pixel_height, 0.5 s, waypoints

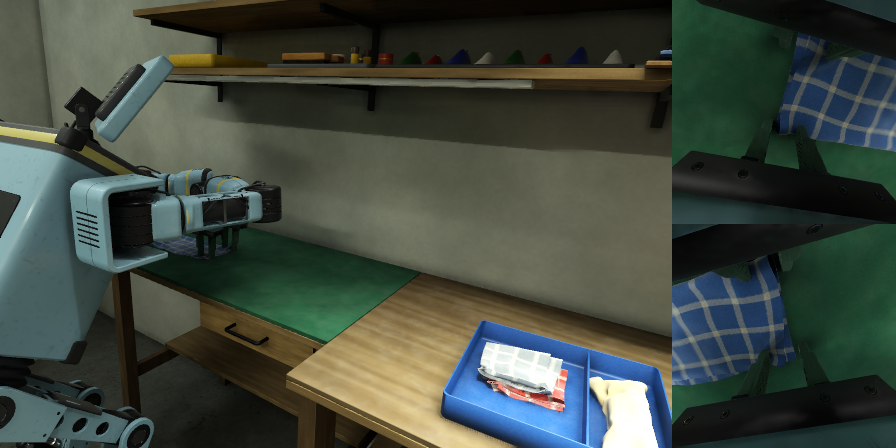R -403 494 1345, -3 100 6, 86 5 -50, 39. L -347 493 1433, -7 100 0, -86 -6 50, 33. Base. Camera 513, 1 27 96, 100 -5 0

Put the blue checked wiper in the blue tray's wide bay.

R205254015500500500500 L228246016500500500500 B500500500
